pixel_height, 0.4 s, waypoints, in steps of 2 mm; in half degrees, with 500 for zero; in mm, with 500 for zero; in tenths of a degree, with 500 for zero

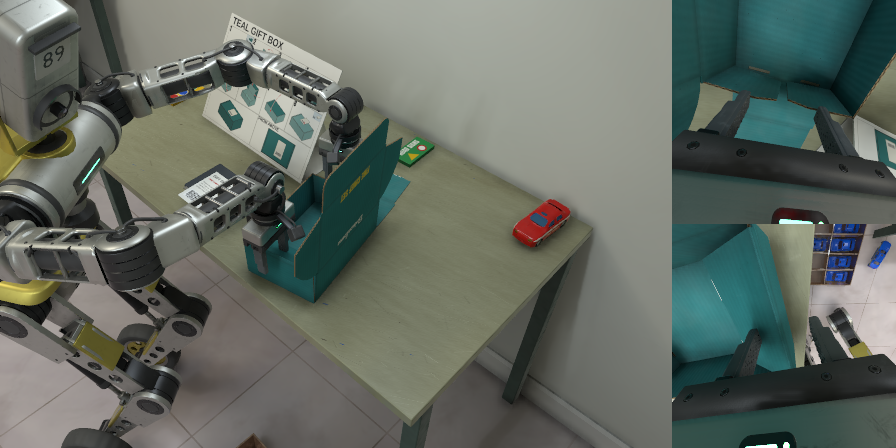R -135 947 849, 1 100 1, -54 1 -84, 60. L 17 937 1072, 1 100 0, -86 1 51, 80. Base. Camera 1818, 0 71 71, 100 1 0

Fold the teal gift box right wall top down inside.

R276273406499500501500 L344186431501500502501 B500500500
